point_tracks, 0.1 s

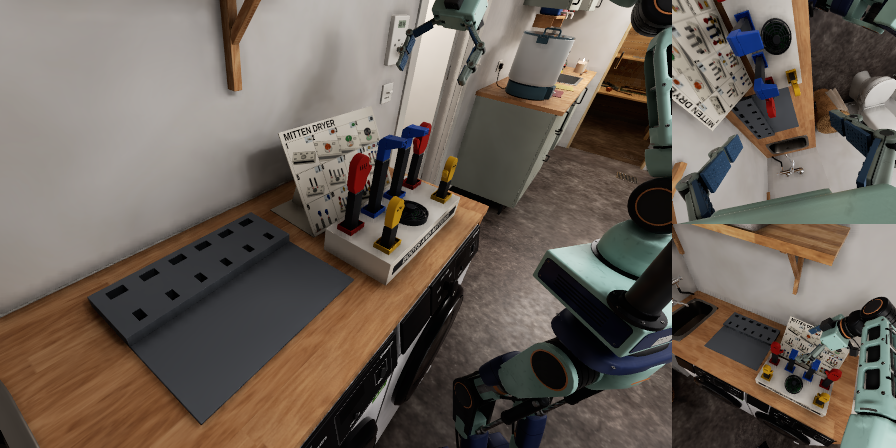R 206 -331 757, -40 90 15, 78 42 -46, 138. Base. Camera 604, 9 -81 -58
0: (451.9, 21.1, 0.739)
1: (396.8, 67.0, 0.793)
2: (461.1, 82.7, 0.720)
base: (0.000, 0.000, 0.000)

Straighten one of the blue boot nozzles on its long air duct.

done
